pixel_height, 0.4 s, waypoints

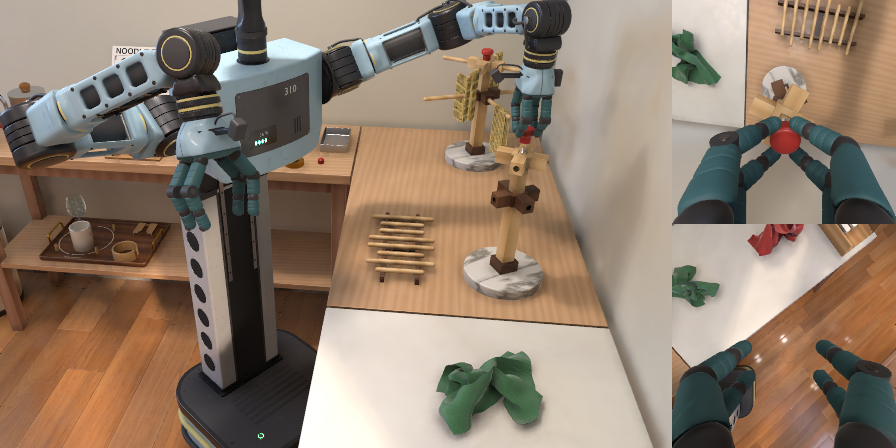R -160 466 776, 17 92 -35, -71 -14 -70, 66, tips 19 -41 131, 19 41 131, -19 41 131, -19 -41 131. L 390 526 1211, 0 100 0, -2 0 100, 7, tips 19 13 130, 19 -10 130, -19 -11 130, -19 13 131. Base. Camera 897, 0 53 85, 100 0 0

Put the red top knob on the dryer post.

R220212431500500500501i500501500m500500500r500500500 L525133360500500501493t500498499i500505498m500505499r500494498 B500500499
